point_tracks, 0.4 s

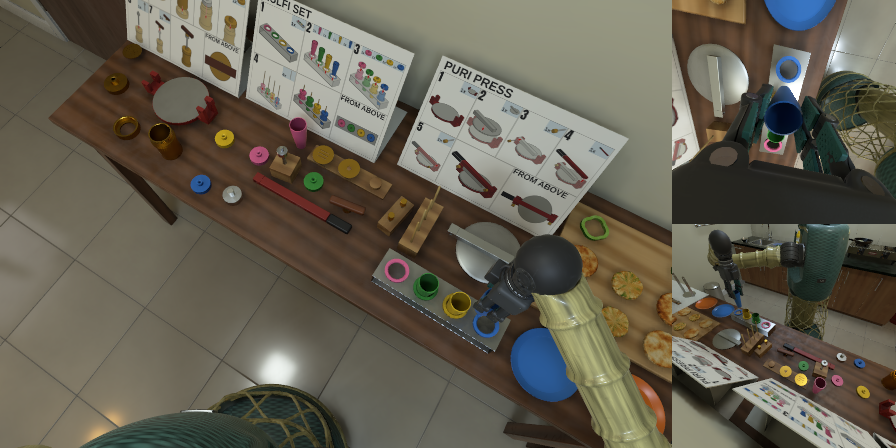R 301 145 842, 1 37 93, -62 73 -29, 39. Base. Camera 1043, -1 -38 -93
0: (517.5, 283.5, 0.731)
1: (502.1, 287.2, 0.851)
2: (485.8, 311.5, 0.834)
base: (0.000, 0.000, 0.000)

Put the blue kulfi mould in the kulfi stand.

0: (526.6, 299.4, 0.753)
1: (509.9, 301.8, 0.872)
2: (495.3, 324.0, 0.856)
